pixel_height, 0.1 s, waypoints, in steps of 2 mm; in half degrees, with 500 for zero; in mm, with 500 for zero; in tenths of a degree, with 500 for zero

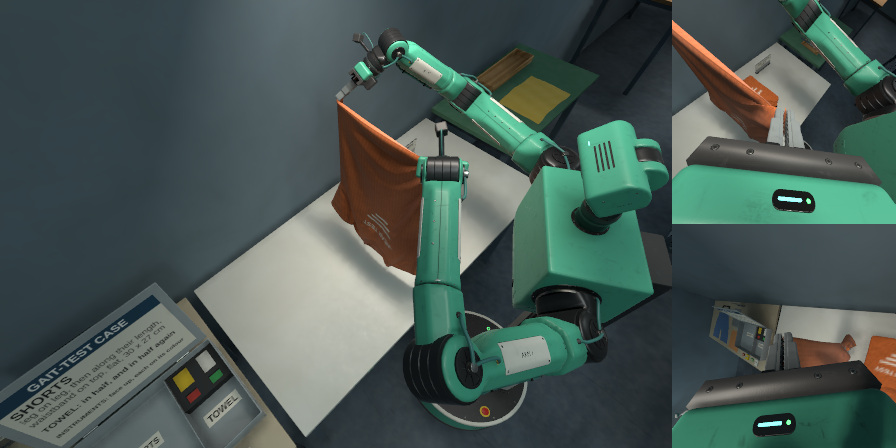R -14 699 961, -74 65 -17, 29 53 79, 3. L 243 690 646, 24 65 72, 96 -7 -26, 4. Base. Camera 2240, -3 82 56, 100 4 0

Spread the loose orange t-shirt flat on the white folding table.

R340095770500500500503 L442164775500500499496 B500500500
